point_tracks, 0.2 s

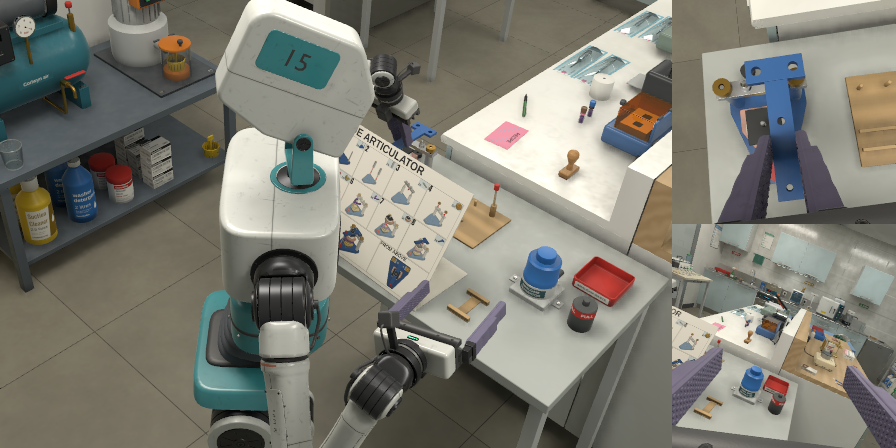R 204 124 1381, 57 -45 69, 82 21 -54, 128. L 172 -220 2170, 24 53 82, 73 46 -51, 25. Base. Camera 2218, 5 -77 -64
0: (423.2, 338.8, 1.299)
1: (420.3, 287.7, 1.421)
2: (501.3, 310.9, 1.341)
10: (393.2, 107.7, 2.072)
11: (408.4, 141.1, 2.159)
12: (395.1, 133.9, 2.181)
base: (0.000, 0.000, 0.000)

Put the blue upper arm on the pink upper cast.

0: (423.3, 338.9, 1.299)
1: (420.4, 287.9, 1.421)
2: (501.4, 311.1, 1.342)
10: (387.1, 109.2, 2.095)
11: (398.7, 140.0, 2.188)
12: (392.7, 136.8, 2.198)
